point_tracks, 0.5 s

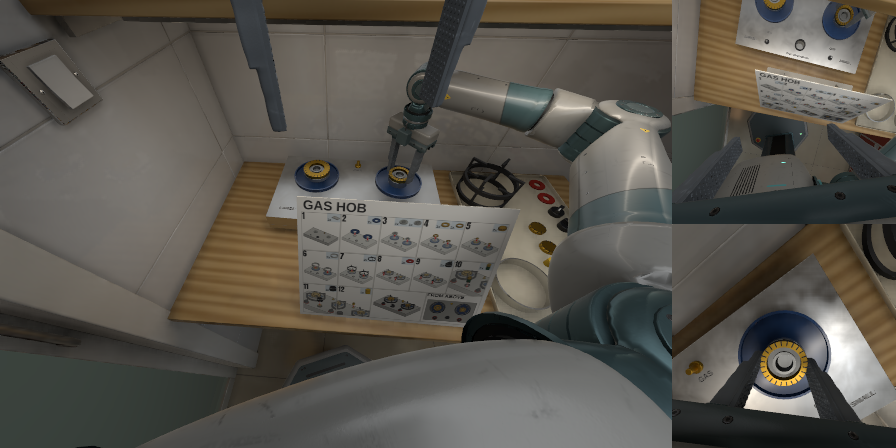R 204 -162 711, 0 60 80, 65 61 -46, 65. L 20 -105 187, 1 60 80, 96 -22 16, 128. Base. Camera 582, 0 -60 -80
0: (409.0, 137.9, 0.615)
1: (388.9, 165.4, 0.731)
2: (409.8, 179.0, 0.692)
10: (381.1, -212.6, 0.091)
11: (437.4, 86.0, 0.199)
12: (269.2, 110.0, 0.175)
base: (0.000, 0.000, 0.000)

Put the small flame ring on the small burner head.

0: (408.8, 138.6, 0.616)
1: (387.1, 164.7, 0.735)
2: (411.7, 180.7, 0.689)
10: (381.6, -213.0, 0.091)
11: (437.6, 86.1, 0.199)
12: (269.3, 110.0, 0.175)
